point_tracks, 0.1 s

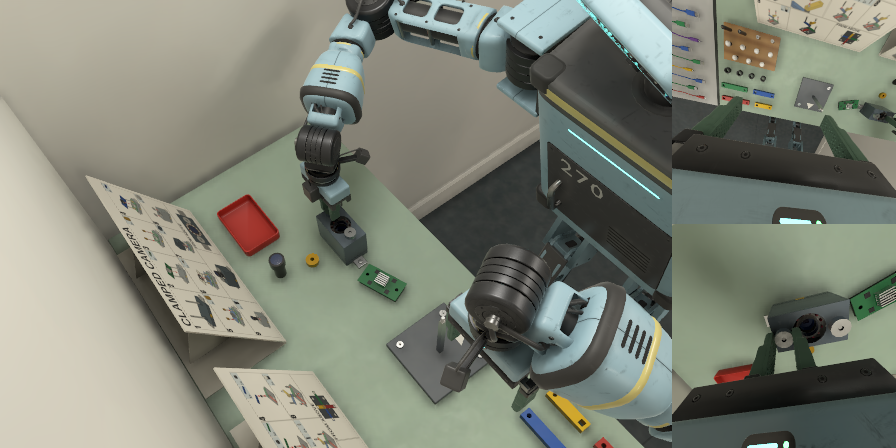R -12 -31 1366, 9 55 83, 58 65 -50, 24. L 194 182 825, 9 55 83, -58 -64 50, 110. Base. Camera 1208, -9 -55 -83
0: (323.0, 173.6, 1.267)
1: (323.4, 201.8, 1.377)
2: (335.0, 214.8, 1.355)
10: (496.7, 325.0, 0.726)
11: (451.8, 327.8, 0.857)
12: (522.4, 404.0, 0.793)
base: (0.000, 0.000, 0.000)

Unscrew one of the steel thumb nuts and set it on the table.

0: (323.0, 173.7, 1.267)
1: (322.7, 205.8, 1.371)
2: (335.7, 210.8, 1.361)
10: (496.6, 325.2, 0.726)
11: (451.8, 328.0, 0.858)
12: (522.4, 404.2, 0.793)
